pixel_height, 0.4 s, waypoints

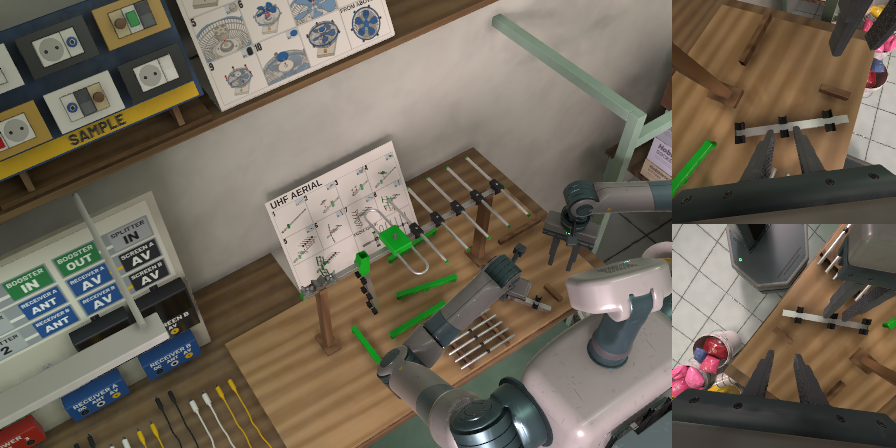R 506 1537 1113, -1 100 0, -89 0 45, 36. L 363 1619 1075, 19 91 37, 88 0 -47, 34. Base. Camera 1666, -5 77 64, 100 6 0

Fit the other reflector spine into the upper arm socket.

R560262129 L504294039501501500500 B500500500
